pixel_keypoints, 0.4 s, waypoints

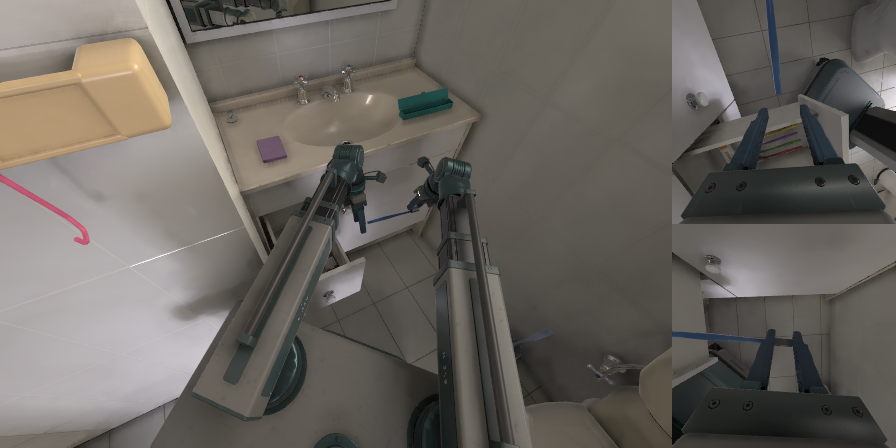R 261 -61 872, -10 27 96, 95 -25 17, 25. L 75 -1 837, 18 71 68, 30 62 -73, 46. Camera 1344, 0 -58 -81

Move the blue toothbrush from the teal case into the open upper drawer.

R593450500575471502580469498 L530448511537499517531485503
